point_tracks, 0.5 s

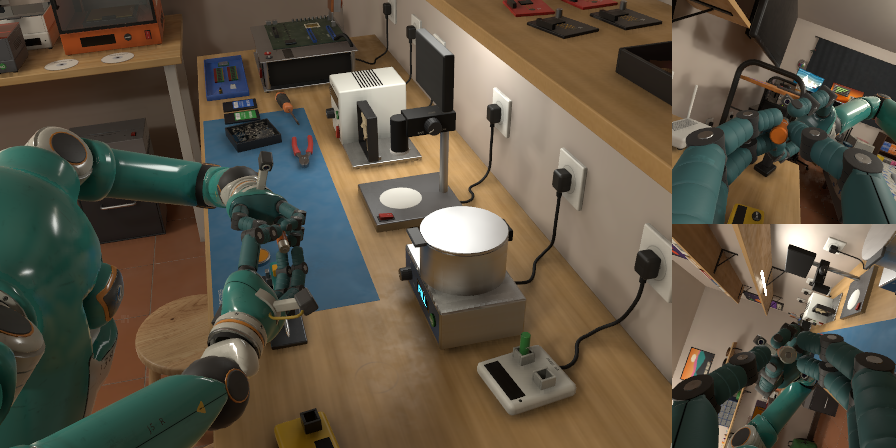R -69 29 852, 23 -59 77, 42 77 47, 21, tips 0 -20 146, 12 19 147, -12 18 146. L -78 11 884, 33 29 -90, -93 -6 -36, 4, tips 0 11 145, 12 -9 146, -12 -12 146. Camera 747, -7 -84 -53
0: (249.3, 311.8, 0.760)
1: (272.6, 233.2, 0.843)
2: (287.6, 257.8, 0.862)
3: (0.000, -0.020, 0.146)
4: (0.012, 0.019, 0.147)
5: (-0.012, 0.018, 0.146)
10: (255.2, 206.2, 0.991)
11: (266.8, 230.6, 0.879)
12: (284.6, 231.6, 0.888)
13: (0.000, 0.011, 0.145)
14: (0.012, -0.009, 0.146)
15: (-0.012, -0.012, 0.146)

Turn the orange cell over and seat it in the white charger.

0: (249.3, 311.8, 0.760)
1: (275.6, 238.2, 0.847)
2: (284.6, 252.9, 0.858)
3: (0.000, -0.010, 0.146)
4: (0.012, 0.010, 0.146)
5: (-0.012, 0.010, 0.146)
10: (255.2, 206.1, 0.991)
11: (268.4, 230.6, 0.880)
12: (283.1, 231.5, 0.887)
13: (0.000, 0.007, 0.144)
14: (0.012, -0.008, 0.145)
15: (-0.012, -0.007, 0.144)
